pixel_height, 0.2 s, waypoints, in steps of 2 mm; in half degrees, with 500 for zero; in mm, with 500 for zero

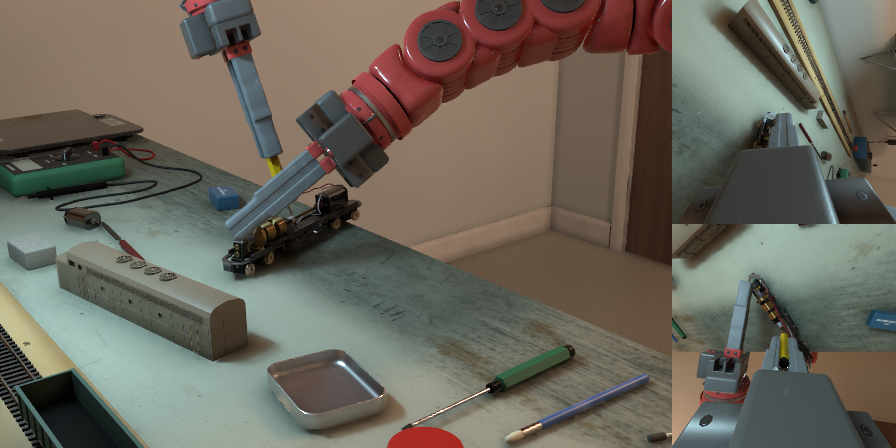R -71 189 799, 29 95 -14, -30 22 93, 10. L -90 240 712, -77 57 -27, -61 -78 11, 0. Camera 1140, -1 32 95, 100 3 0

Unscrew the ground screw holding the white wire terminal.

R268145475497494501491 L241225449500500500500
